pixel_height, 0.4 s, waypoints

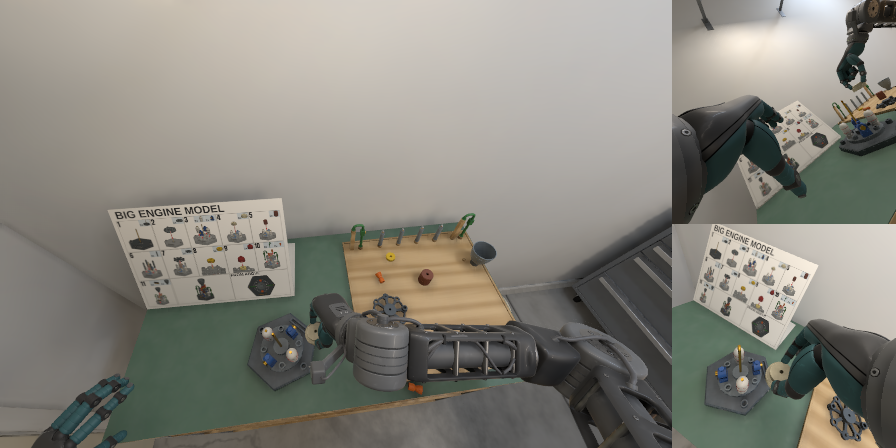R -42 552 156, -30 95 -9, -30 -1 95, 19, tips 15 22 124, 15 68 125, 7 45 63, -10 43 56. L -390 572 16, 34 64 68, -27 76 -58, 96, tips 15 12 123, 21 -106 124, 4 -106 125, -13 -107 122. Base. Camera 722, 0 78 62, 100 0 0

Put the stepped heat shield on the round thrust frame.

R273328184500519500486t500507499i501493499m500500501r500500501 L120413150
